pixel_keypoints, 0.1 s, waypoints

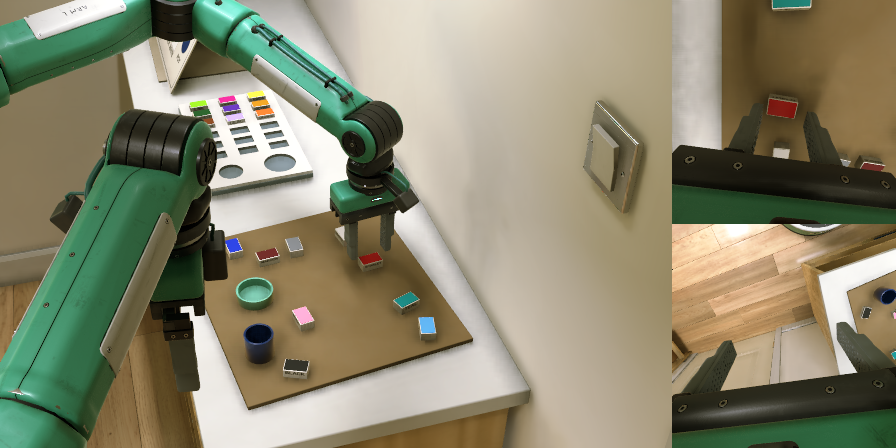R -144 106 912, 1 79 62, -13 -61 78, 110. L 51 34 1452, 1 79 62, -92 24 -30, 45. Camera 974, -1 -79 -62

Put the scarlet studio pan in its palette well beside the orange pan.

R338517501352734501352594501 L534453508515553508552537508
